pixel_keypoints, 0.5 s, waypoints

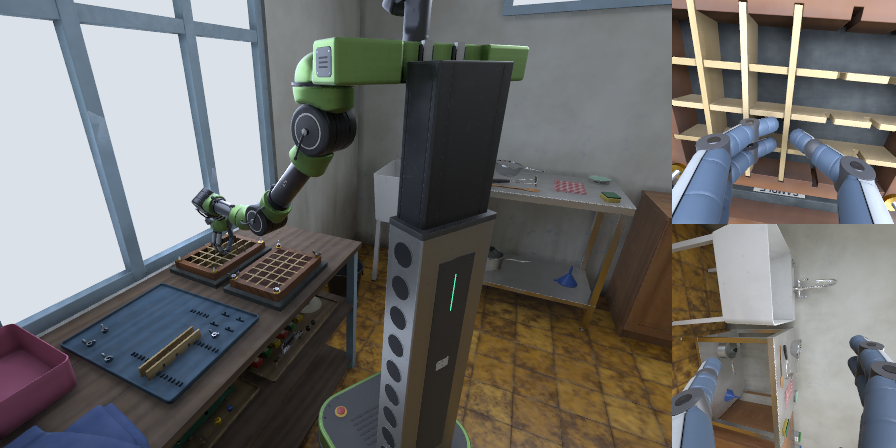R 513 -250 1592, 29 -12 95, 8 -99 -14, 126, tips 0 -75 146, 12 74 147, -12 74 147. L -454 105 1403, -1 95 31, 47 -27 84, 12, tips 0 15 145, 12 -14 146, -12 -14 146. Base. Camera 721, -1 -92 -40

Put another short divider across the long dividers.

R609417500i500500500m500500500 L380491450386533452383536458t500497499i500504499m500504499 B500500500
